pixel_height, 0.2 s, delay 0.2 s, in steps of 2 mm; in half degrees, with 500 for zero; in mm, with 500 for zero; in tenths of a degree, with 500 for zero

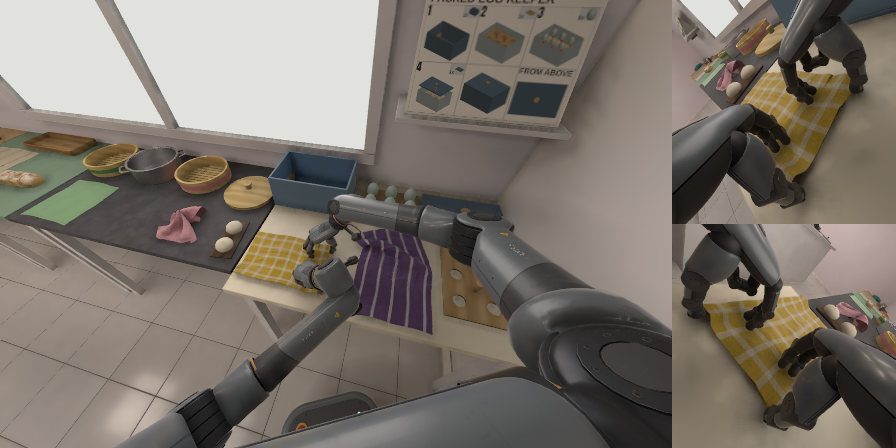R -53 661 467, -2 100 0, -99 -2 -16, 53, tips 16 10 124, 27 80 125, 6 78 124, -13 41 67. L -77 661 346, -1 100 2, 77 2 -64, 55, tips 16 -7 124, 26 -79 125, 6 -79 124, -13 -40 66. Base. Camera 1457, 0 74 67, 100 0 0

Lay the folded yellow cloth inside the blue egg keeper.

R319252395499500500478t501506500i500492500m500493501r500500500 L309281396500500501494t501500500i500508500m500507501r500500499 B500500500
